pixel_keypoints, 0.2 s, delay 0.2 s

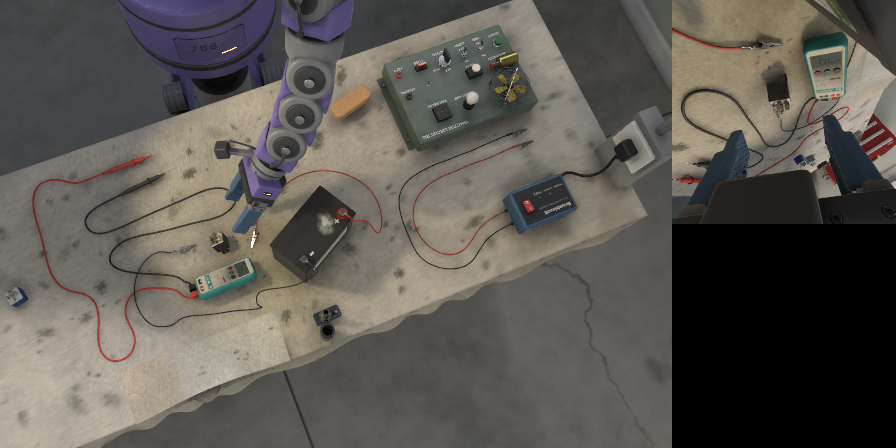R -188 -25 1237, -51 61 61, 26 78 -57, 70. Camera 1303, 4 -26 -97

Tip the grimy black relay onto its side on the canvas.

R422433517391470513397518518
